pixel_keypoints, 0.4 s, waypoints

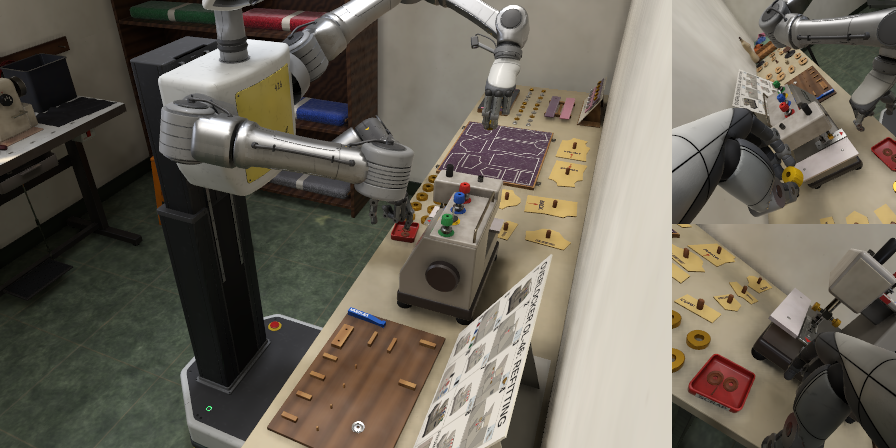R 146 -6 1468, 5 83 56, 90 20 -38, 49, tips 11 5 134, 16 94 134, 7 47 80, -11 43 71. L 384 -254 1378, 4 83 55, 32 -53 78, 13, tips 16 -35 134, 26 -67 135, 7 -61 135, -11 -47 60. Base. Camera 894, -4 -83 -55

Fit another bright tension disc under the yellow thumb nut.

R540465447532523446549529451t503517489i500487489m500500501r500500499 L659275501654343497652347505t495487496i499506498m500505498r500500500 B500500500
